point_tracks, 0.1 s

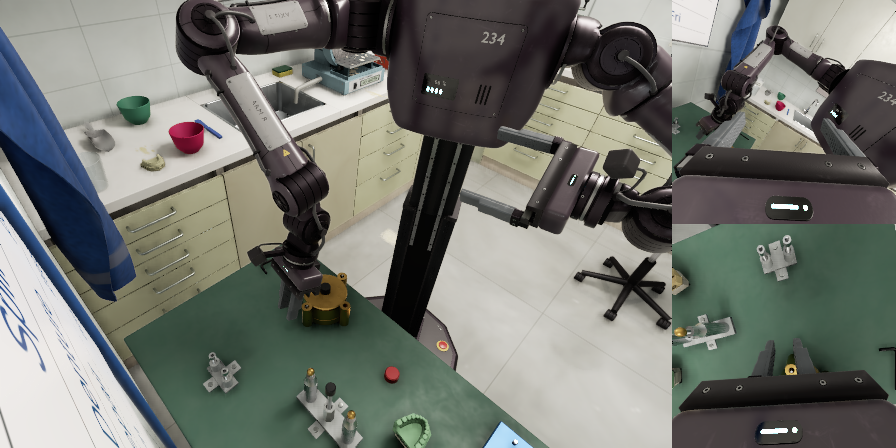R -98 172 777, -22 85 47, -57 -50 65, 26. L 219 -85 546, -78 -39 49, 56 -79 26, 110. Camera 1631, 4 -74 -67
0: (297.2, 259.6, 0.720)
1: (292.6, 314.5, 0.762)
2: (281.7, 300.0, 0.791)
10: (578.8, 193.3, 0.488)
11: (507.2, 131.3, 0.564)
12: (466.4, 199.0, 0.529)

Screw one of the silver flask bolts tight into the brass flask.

0: (274.6, 275.8, 0.690)
1: (273.4, 330.1, 0.737)
2: (265.7, 313.4, 0.769)
10: (579.2, 193.3, 0.488)
11: (507.6, 131.3, 0.564)
12: (466.8, 198.9, 0.529)
